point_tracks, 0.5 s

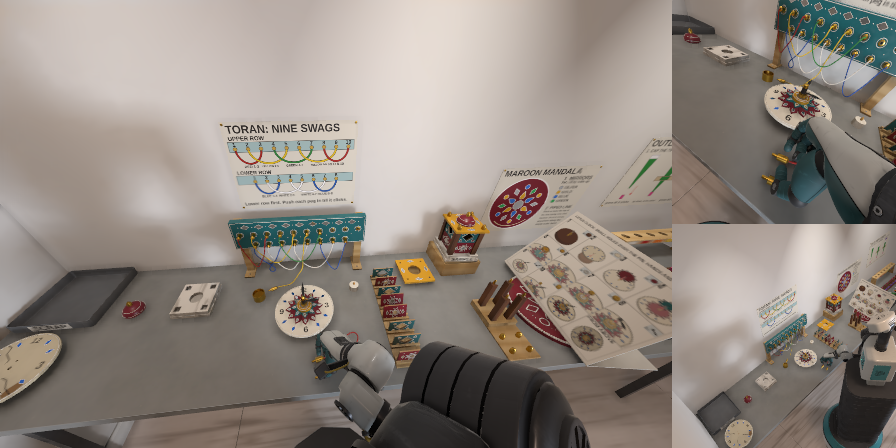R -44 380 620, -37 80 47, -32 -58 75, 12, tips 17 28 107, 18 66 108, 6 44 74, -10 41 66, -22 39 59. Base. Head -45 35. Camera 717, 0 -82 -58
0: (335.2, 335.8, 0.564)
1: (320.7, 366.5, 0.609)
2: (317.6, 354.5, 0.632)
3: (0.017, 0.028, 0.107)
4: (0.018, 0.066, 0.108)
5: (0.006, 0.044, 0.074)
6: (-0.010, 0.041, 0.066)
7: (-0.022, 0.039, 0.059)
base: (0.000, 0.000, 0.000)
head: (-0.784, 0.610)

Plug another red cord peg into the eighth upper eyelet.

0: (345.7, 346.6, 0.552)
1: (329.1, 379.1, 0.590)
2: (325.7, 366.2, 0.615)
3: (0.017, 0.027, 0.107)
4: (0.018, 0.065, 0.108)
6: (-0.010, 0.041, 0.065)
7: (-0.021, 0.039, 0.059)
